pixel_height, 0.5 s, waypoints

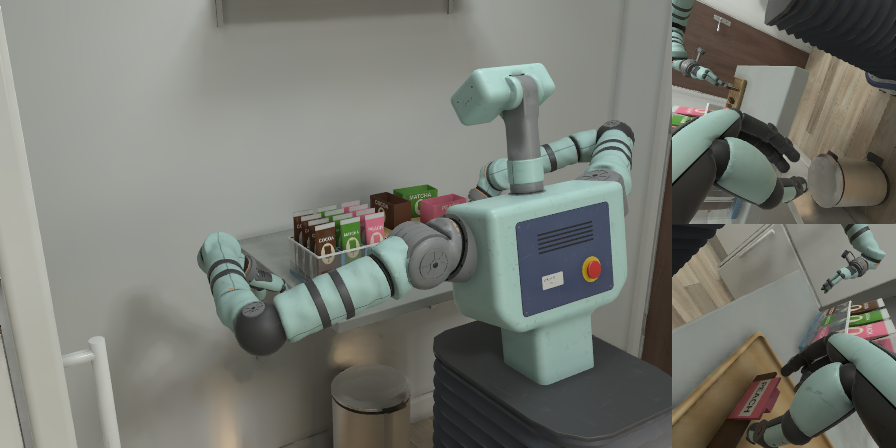R 289 639 1636, -14 97 22, -84 0 -54, 36, tips 13 6 105, 13 73 106, 5 37 63. L -156 680 1389, -2 93 36, -96 8 -27, 13, tips 12 -27 104, 21 -53 105, 5 -52 105. Base. Camera 701, -1 33 94, 100 2 0

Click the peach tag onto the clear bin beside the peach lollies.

R456248052500500500490t500507500i500493500m500500500 L272307021500500501501t500500500i500500500m500500500 B500500499
